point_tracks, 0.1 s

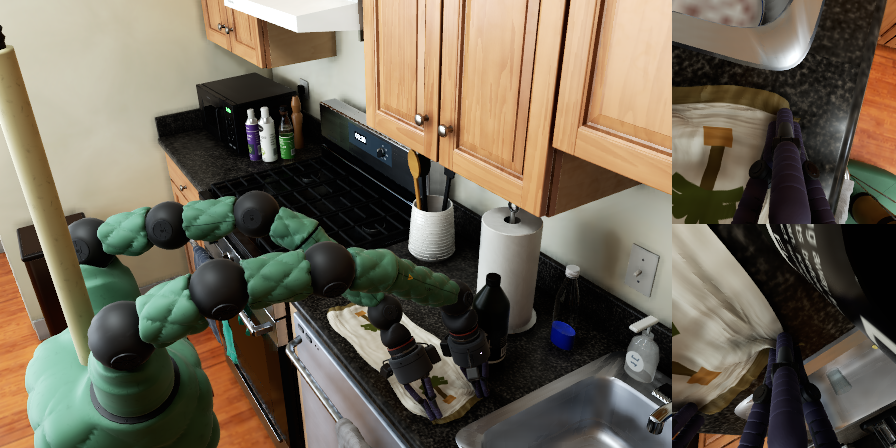R 328 376 1373, 32 90 30, 86 -40 30, 4. L 214 409 1321, 45 90 0, -38 19 -90, 5. Camera 1027, -5 -87 -49
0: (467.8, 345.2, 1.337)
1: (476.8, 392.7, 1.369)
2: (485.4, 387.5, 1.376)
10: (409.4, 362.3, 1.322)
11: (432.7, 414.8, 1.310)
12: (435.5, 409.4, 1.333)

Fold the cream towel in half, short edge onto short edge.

0: (468.0, 345.9, 1.338)
1: (477.8, 392.8, 1.371)
2: (484.9, 388.5, 1.377)
10: (409.0, 364.0, 1.322)
11: (431.7, 416.9, 1.310)
12: (434.7, 411.1, 1.334)
